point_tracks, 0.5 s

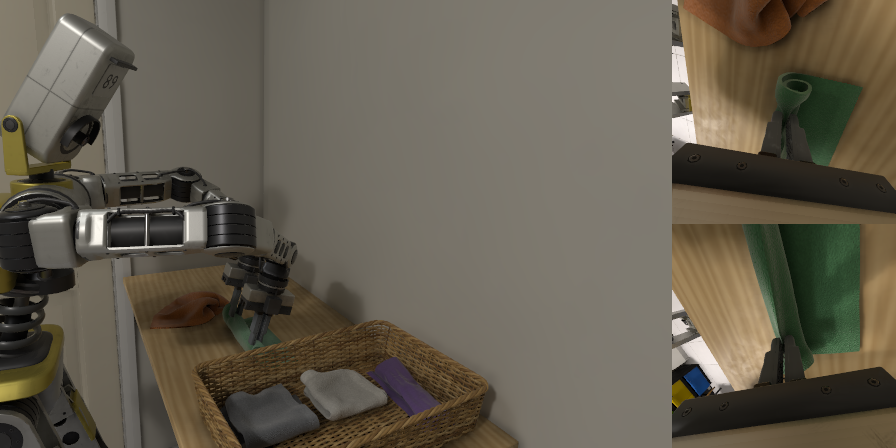R -184 263 1025, -29 96 7, 83 22 51, 4. L -262 230 1169, -30 95 6, 83 23 51, 8. Base. Camera 532, 4 -98 -21
0: (269.3, 288.5, 1.017)
1: (249.8, 337.7, 1.019)
2: (259.6, 338.6, 1.031)
10: (247.9, 267.4, 1.161)
11: (239.8, 311.6, 1.176)
12: (229.7, 310.3, 1.162)
base: (0.000, 0.000, 0.000)

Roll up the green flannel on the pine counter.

0: (285.9, 291.1, 1.038)
1: (259.9, 337.3, 1.029)
2: (268.4, 339.6, 1.041)
10: (262.2, 270.4, 1.182)
11: (247.0, 313.1, 1.186)
12: (238.5, 310.4, 1.173)
